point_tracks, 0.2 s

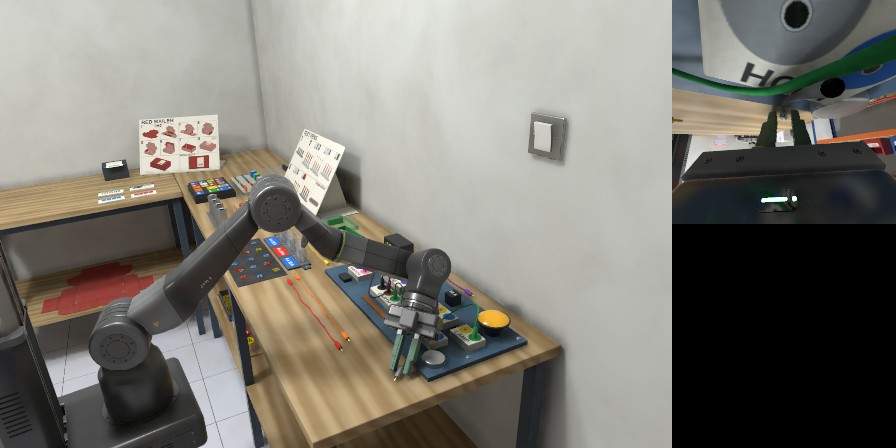R 135 296 1014, -32 91 -28, 86 15 -49, 20. Base. Camera 1483, -6 -92 -38
0: (415.6, 310.6, 1.047)
1: (391.2, 363.3, 1.023)
2: (408.8, 368.8, 1.004)
base: (0.000, 0.000, 0.000)

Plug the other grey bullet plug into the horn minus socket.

0: (415.2, 312.2, 1.047)
1: (395.1, 366.3, 1.018)
2: (404.0, 369.2, 1.008)
